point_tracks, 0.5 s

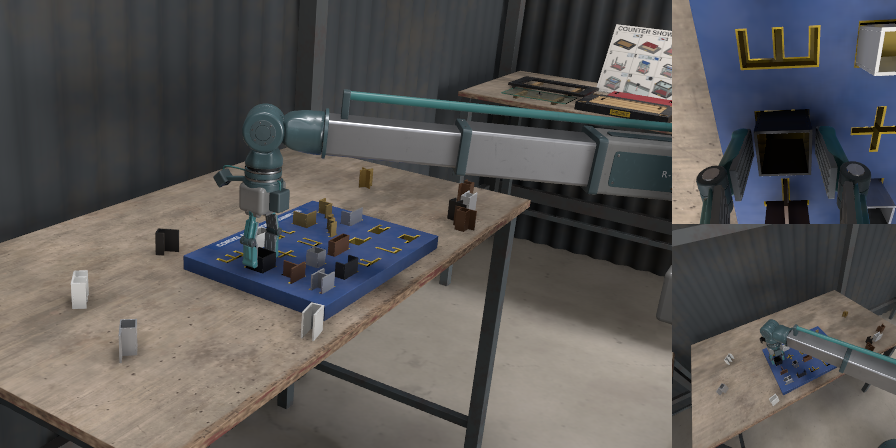R -132 52 1418, -6 93 35, 55 -27 79, 47. Base. Camera 1465, 6 -93 -36
0: (261.8, 188.2, 1.376)
1: (247.9, 258.5, 1.392)
2: (271.5, 247.3, 1.445)
base: (0.000, 0.000, 0.000)

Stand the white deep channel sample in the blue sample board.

0: (278.1, 170.1, 1.309)
1: (272.3, 244.5, 1.326)
2: (278.7, 232.6, 1.377)
